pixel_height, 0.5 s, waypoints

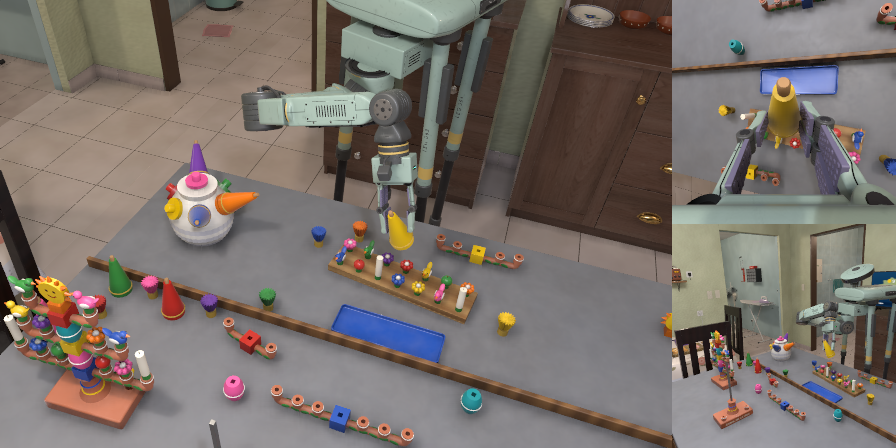R 160 840 959, 12 90 -42, -92 26 30, 40. Base. Camera 1085, 2 66 75, 100 -3 0

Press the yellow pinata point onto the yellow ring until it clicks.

R397222245500500500497 B527421501
